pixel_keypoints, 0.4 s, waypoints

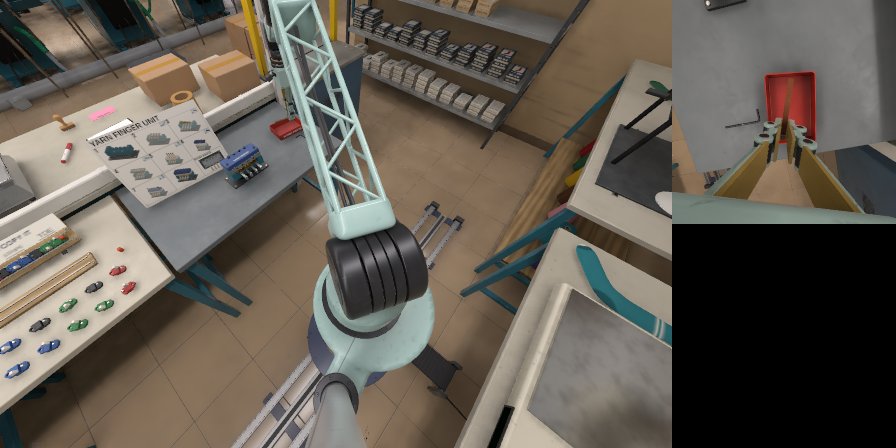R -240 -578 1207, 0 53 85, -48 -74 47, 9. Base. Camera 1653, 0 -51 -86

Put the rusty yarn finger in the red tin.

R451303514455338517454335511 B500500500
